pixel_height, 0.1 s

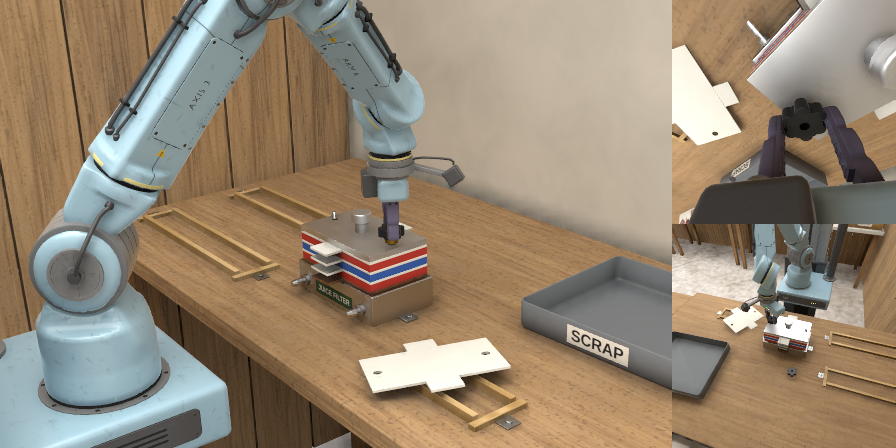R 60 494 1292, 0 100 0, -9 0 100, 35. Base. Camera 634, -2 35 94, 100 5 0

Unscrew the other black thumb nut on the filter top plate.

R392230141500500499465 B500500500
